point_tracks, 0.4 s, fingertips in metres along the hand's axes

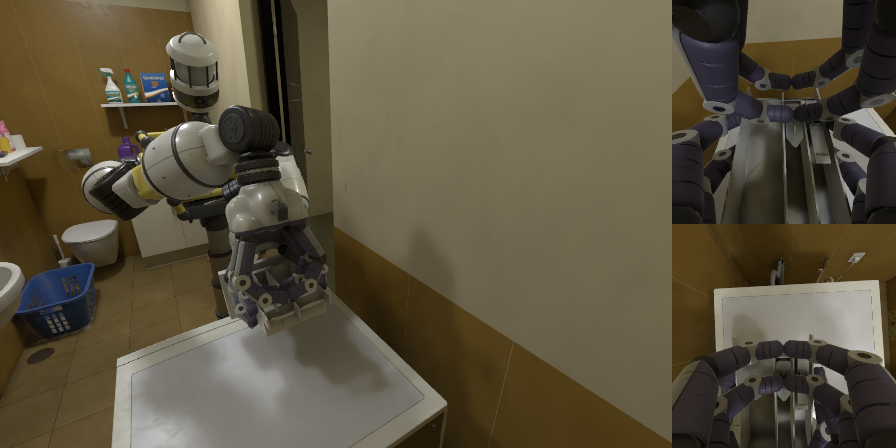R -104 153 630, 18 98 12, -87 21 -44, 0, tips 30 -12 210, 29 11 210, -29 12 210, -29 -13 210. L -111 167 690, 43 75 -50, -89 25 -39, 129, tips 29 76 234, 29 -78 234, -29 -76 235, -29 78 234. Camera 588, -2 -93 -38
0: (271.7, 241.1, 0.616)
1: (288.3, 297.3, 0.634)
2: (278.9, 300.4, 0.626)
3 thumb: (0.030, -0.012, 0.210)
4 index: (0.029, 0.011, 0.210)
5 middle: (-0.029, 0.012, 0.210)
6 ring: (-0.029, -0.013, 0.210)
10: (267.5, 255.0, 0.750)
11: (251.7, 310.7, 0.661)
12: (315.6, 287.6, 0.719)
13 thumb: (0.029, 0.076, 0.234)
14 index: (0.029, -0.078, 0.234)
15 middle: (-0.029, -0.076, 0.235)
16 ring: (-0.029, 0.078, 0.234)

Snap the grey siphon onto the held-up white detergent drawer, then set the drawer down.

0: (271.8, 241.0, 0.617)
1: (291.7, 296.0, 0.638)
2: (275.7, 301.4, 0.623)
3 thumb: (0.030, -0.020, 0.210)
4 index: (0.029, 0.019, 0.210)
5 middle: (-0.029, 0.022, 0.211)
6 ring: (-0.029, -0.020, 0.210)
10: (267.4, 254.4, 0.749)
11: (254.9, 308.9, 0.664)
12: (312.5, 288.4, 0.716)
13 thumb: (0.029, 0.054, 0.233)
14 index: (0.029, -0.043, 0.232)
15 middle: (-0.029, -0.040, 0.231)
16 ring: (-0.029, 0.041, 0.231)
